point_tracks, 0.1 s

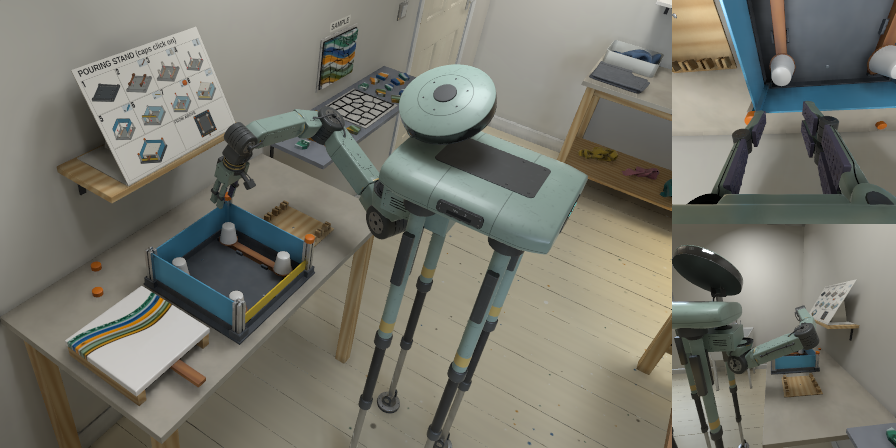R -336 -84 1760, -32 59 74, -61 47 -64, 46. Base. Camera 2085, 11 -78 -62
0: (231.1, 168.8, 1.671)
1: (231.6, 190.5, 1.781)
2: (215.5, 200.0, 1.739)
base: (0.000, 0.000, 0.000)

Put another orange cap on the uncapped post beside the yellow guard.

0: (231.1, 168.8, 1.672)
1: (231.6, 190.5, 1.781)
2: (215.4, 200.0, 1.739)
base: (-0.005, 0.027, 0.000)
